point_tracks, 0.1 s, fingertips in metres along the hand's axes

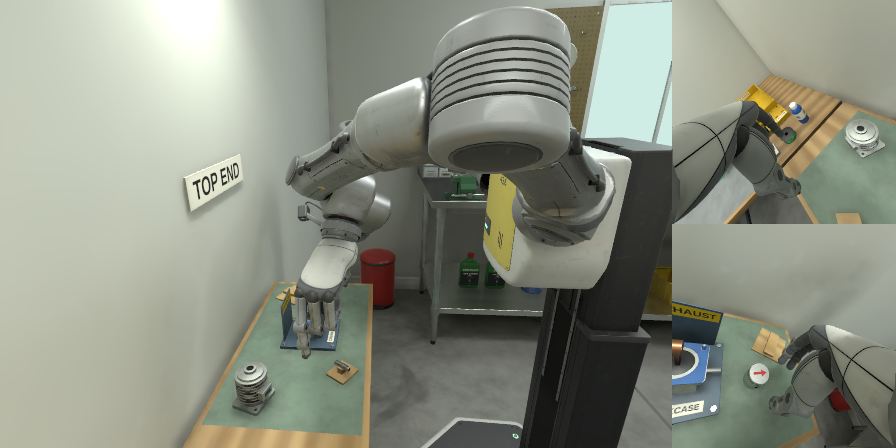R -7 141 941, 3 94 34, -75 -20 63, 52, tips 13 17 134, 26 85 136, 6 85 135, -11 43 71. L -27 171 580, 3 94 33, 38 -32 87, 49, tips 11 -7 134, 16 -98 136, 7 -47 80, -11 -43 72. Base. Camera 522, -3 -94 -33
0: (331.1, 234.2, 0.901)
1: (343.1, 281.3, 0.918)
2: (322.3, 273.0, 0.964)
3 thumb: (0.013, 0.017, 0.134)
4 index: (0.026, 0.085, 0.136)
5 middle: (0.006, 0.085, 0.135)
6 ring: (-0.011, 0.043, 0.071)
10: (314.2, 261.5, 0.541)
11: (326.7, 317.8, 0.610)
12: (308.6, 342.6, 0.550)
13 thumb: (0.011, -0.007, 0.134)
14 index: (0.016, -0.098, 0.136)
15 middle: (0.007, -0.047, 0.080)
16 ring: (-0.011, -0.043, 0.072)
base: (0.000, 0.000, 0.000)

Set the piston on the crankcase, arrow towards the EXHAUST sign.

0: (321.8, 237.0, 0.890)
1: (333.0, 285.0, 0.907)
2: (314.1, 275.6, 0.956)
4 index: (0.025, 0.085, 0.136)
6 ring: (-0.011, 0.043, 0.072)
10: (313.9, 264.6, 0.544)
11: (325.8, 321.1, 0.611)
12: (308.9, 344.5, 0.555)
13 thumb: (0.012, -0.010, 0.134)
14 index: (0.016, -0.093, 0.136)
